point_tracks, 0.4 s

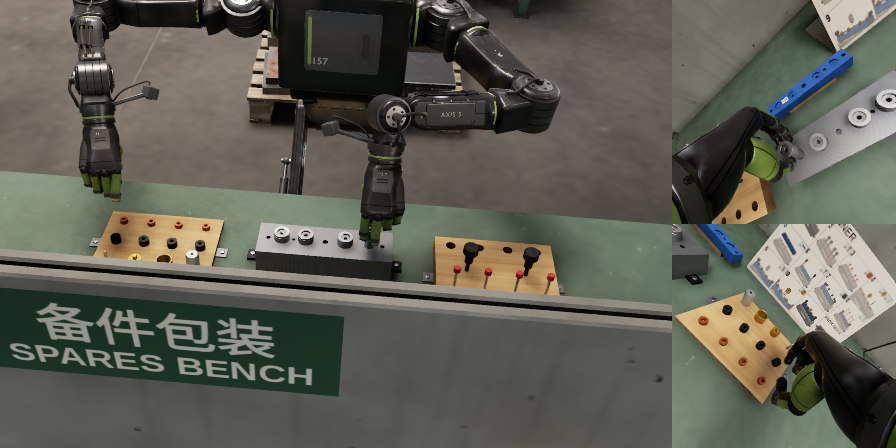R -428 -61 1481, -4 73 68, 19 68 -71, 12, tips 17 28 106, 18 66 108, 6 43 74, -10 40 66, -22 39 60. L 64 10 1411, -2 63 78, 8 -78 63, 22, tips 15 -27 124, 24 -63 125, 6 -64 125, -10 -43 56, -21 -38 54. Base. Camera 1869, 4 -73 -68
0: (106.3, 142.7, 1.399)
1: (116.6, 186.6, 1.492)
2: (116.2, 197.1, 1.470)
3: (0.017, 0.028, 0.106)
4: (0.018, 0.066, 0.108)
5: (0.006, 0.043, 0.074)
6: (-0.010, 0.040, 0.066)
7: (-0.022, 0.039, 0.060)
10: (373.5, 185.5, 1.318)
11: (370.0, 219.6, 1.424)
12: (368.8, 236.9, 1.398)
13: (0.015, -0.027, 0.124)
14: (0.024, -0.063, 0.125)
15: (0.006, -0.064, 0.125)
16: (-0.010, -0.043, 0.056)
17: (-0.021, -0.038, 0.054)
base: (0.000, 0.000, 0.000)

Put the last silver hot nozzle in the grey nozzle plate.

0: (106.6, 142.6, 1.399)
1: (116.7, 186.6, 1.492)
2: (116.4, 197.0, 1.470)
4: (0.017, 0.066, 0.108)
5: (0.006, 0.044, 0.074)
6: (-0.010, 0.040, 0.067)
7: (-0.021, 0.039, 0.059)
10: (374.1, 177.7, 1.333)
11: (369.8, 221.0, 1.426)
12: (369.1, 230.9, 1.408)
13: (0.017, -0.052, 0.115)
14: (0.022, -0.050, 0.121)
15: (0.005, -0.050, 0.119)
17: (-0.020, -0.038, 0.054)
